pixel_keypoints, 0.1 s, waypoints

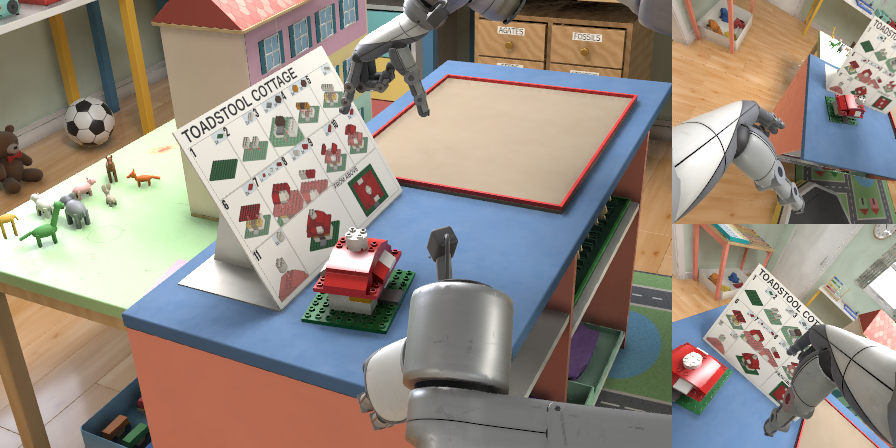R 71 -174 1304, 7 88 47, -94 -9 32, 73, tips 9 -9 133, 16 112 134, 7 47 80, -11 43 71. L 105 144 854, 52 16 84, 81 -40 -43, 104, tips 9 10 133, 25 -112 135, 6 -113 135, -11 -113 131. Base. Camera 716, -7 -88 -48

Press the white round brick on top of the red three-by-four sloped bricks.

R546206511579324511519318512t500500500i500500500m499500500r500500500 L547713500660684500553746500 B500500500
